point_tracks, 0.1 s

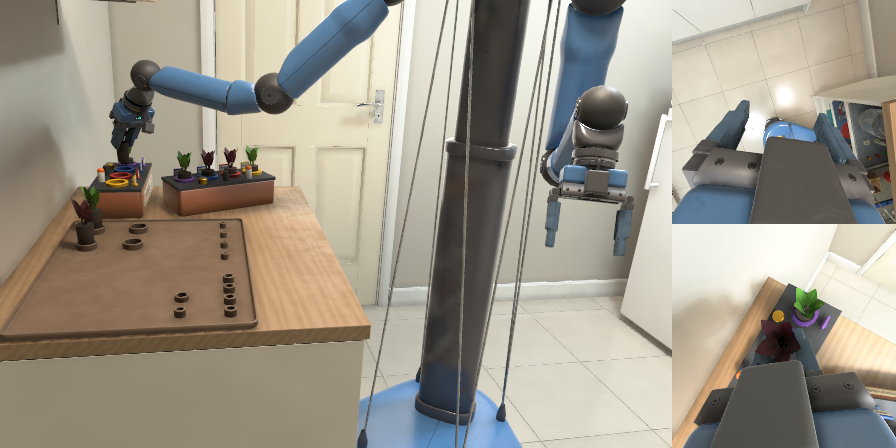R -570 -221 1546, -49 63 60, 63 -23 75, 30. L 402 33 936, -14 99 -4, -97 -13 22, 94. Base. Camera 495, 5 -94 -33
0: (134.1, 106.6, 1.474)
1: (113.0, 141.6, 1.528)
2: (130.0, 139.3, 1.565)
10: (592.3, 170.1, 0.941)
11: (546.5, 238.5, 0.949)
12: (621.2, 248.0, 0.924)
base: (0.000, 0.000, 0.000)

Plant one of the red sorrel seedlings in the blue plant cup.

0: (134.2, 109.6, 1.479)
1: (113.2, 144.3, 1.533)
2: (129.9, 142.0, 1.570)
10: (592.5, 170.3, 0.941)
11: (546.7, 238.8, 0.948)
12: (621.5, 248.2, 0.924)
